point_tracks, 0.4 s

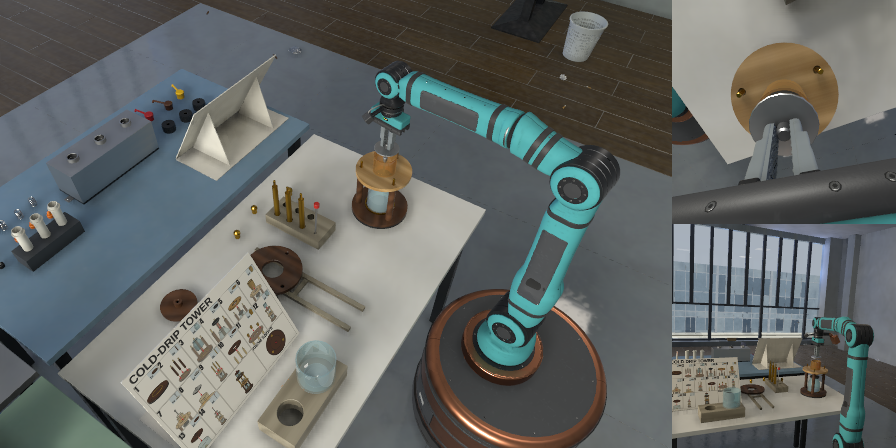R 155 -243 1615, -2 66 75, -74 -51 43, 15. Base. Camera 1340, 2 -66 -75
0: (390.0, 110.3, 1.525)
1: (390.7, 145.3, 1.608)
2: (381.7, 140.2, 1.623)
base: (0.000, 0.000, 0.000)

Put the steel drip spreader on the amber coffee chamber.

0: (389.6, 113.5, 1.533)
1: (389.2, 147.5, 1.617)
2: (382.3, 143.5, 1.629)
